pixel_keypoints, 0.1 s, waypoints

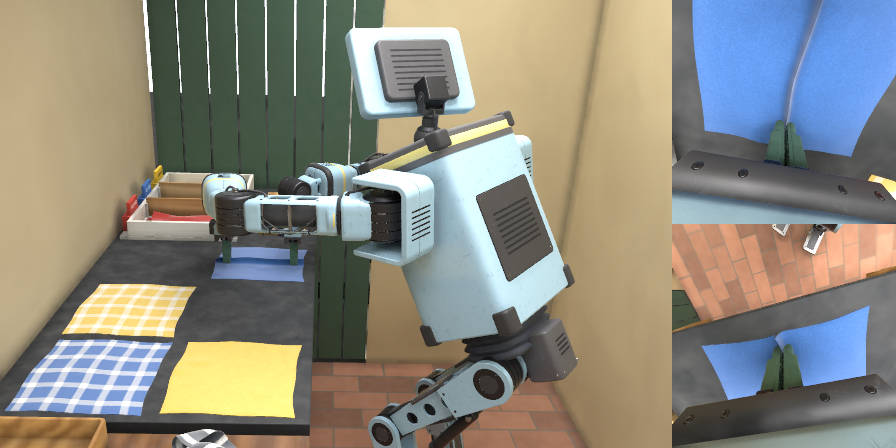R -120 103 1810, -3 93 36, -2 36 -93, 2. L -310 97 1810, -3 93 36, -2 36 -93, 2. Base. Camera 1569, 3 -93 -36

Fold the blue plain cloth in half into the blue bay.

R458487497458542499457549495 L389481496389543494392537498 B500500500
